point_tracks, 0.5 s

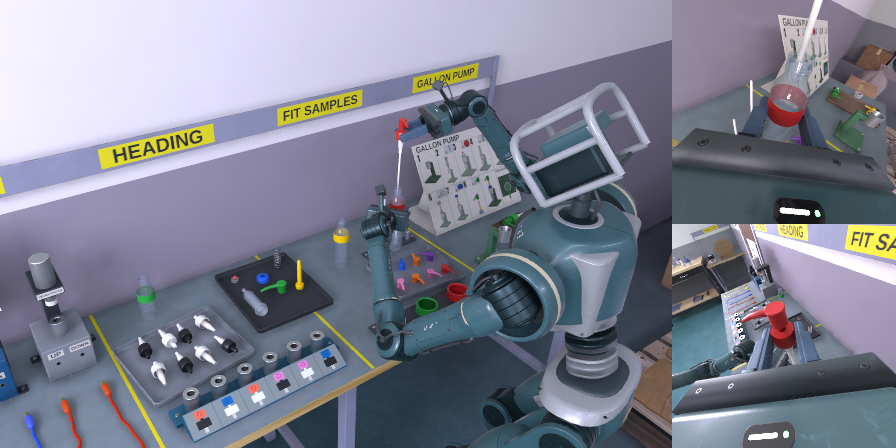R 175 -237 1602, -92 40 -3, -25 -50 83, 30. L 174 -41 1722, 35 -26 90, 93 19 -31, 40. Base. Camera 1052, 0 -86 -51
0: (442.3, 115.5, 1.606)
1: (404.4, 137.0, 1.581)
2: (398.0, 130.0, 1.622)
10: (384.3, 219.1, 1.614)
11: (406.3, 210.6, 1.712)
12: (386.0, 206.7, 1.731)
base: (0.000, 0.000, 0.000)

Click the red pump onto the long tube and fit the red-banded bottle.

0: (439.4, 143.7, 1.647)
1: (400.6, 162.9, 1.634)
2: (398.0, 159.8, 1.651)
10: (384.3, 219.1, 1.614)
11: (404.7, 210.2, 1.714)
12: (387.5, 206.9, 1.730)
